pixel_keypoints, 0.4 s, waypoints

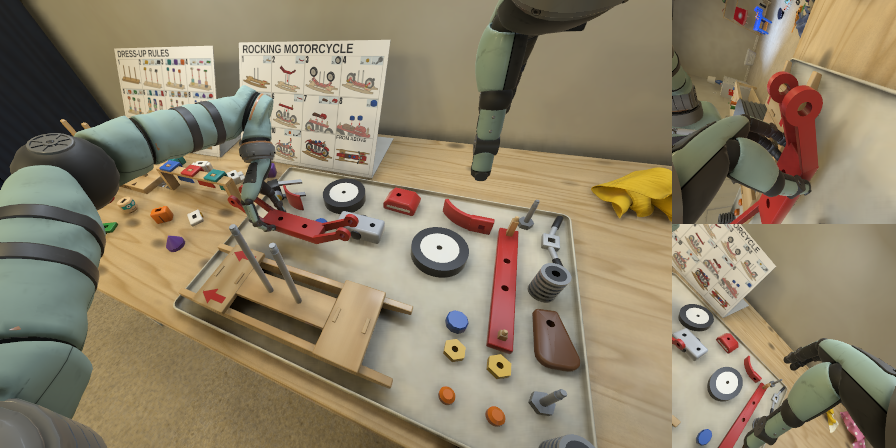R 124 -76 227, 13 67 73, 40 -71 58, 81, tips 13 -10 103, 18 89 104, 3 90 105. L -124 -13 563, 46 70 54, 40 -71 58, 35, tips 14 -15 107, 22 -63 106, 3 -63 105. Base. Head 25 31. Camera 453, -13 -67 -73

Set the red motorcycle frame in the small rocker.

R714092500 L365330287423418310410440317t502471493i497514497m501513496 B500500500
